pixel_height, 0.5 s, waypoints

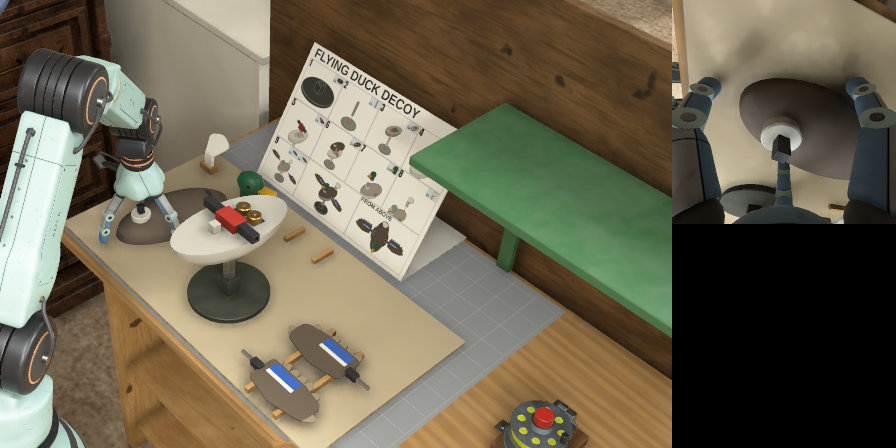R -299 1243 1382, 0 100 1, 84 0 54, 142, tips 0 -81 146, 70 40 147, -70 40 147. Base. Camera 1268, 4 66 75, 100 -6 0

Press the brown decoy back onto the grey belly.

R143223021500500499480t500513501i489494500m510494500 B500500500
